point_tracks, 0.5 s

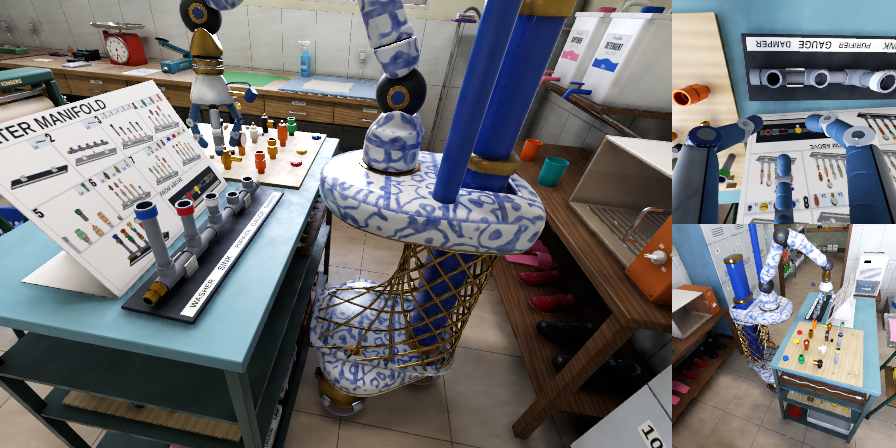R -274 -187 718, -7 85 53, -65 36 -66, 55, tips 0 -36 147, 31 18 147, -31 18 146. Base. Camera 1235, 6 -81 -58
0: (210.2, 87.5, 0.654)
1: (231.9, 140.0, 0.743)
2: (202.5, 146.1, 0.693)
3: (0.000, -0.036, 0.147)
4: (0.031, 0.018, 0.147)
5: (-0.031, 0.018, 0.146)
base: (0.000, 0.000, 0.000)

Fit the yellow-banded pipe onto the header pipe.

0: (217.4, 75.5, 0.751)
1: (235.9, 122.5, 0.843)
2: (210.5, 127.4, 0.793)
5: (-0.030, 0.017, 0.146)
